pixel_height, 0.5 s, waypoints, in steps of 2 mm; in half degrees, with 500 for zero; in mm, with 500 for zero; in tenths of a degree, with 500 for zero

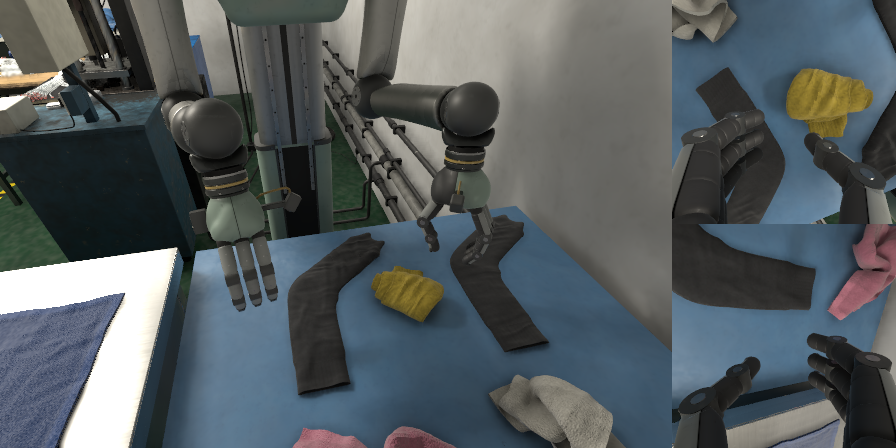R -134 397 353, 14 93 -35, 33 -37 -87, 50, tips 0 -35 145, 23 32 146, 0 33 147, -23 33 146. L 199 415 455, 1 98 -22, -90 10 42, 42, tips 0 31 145, 23 -29 147, 0 -29 147, -23 -29 147. Base. Camera 1378, -1 62 78, 100 2 0

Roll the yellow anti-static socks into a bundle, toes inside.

R252285491500500500501t500499500i500501500m500500500r500500500 L442257476515565493501t500500500i500500500m500500500r500500500 B500500500
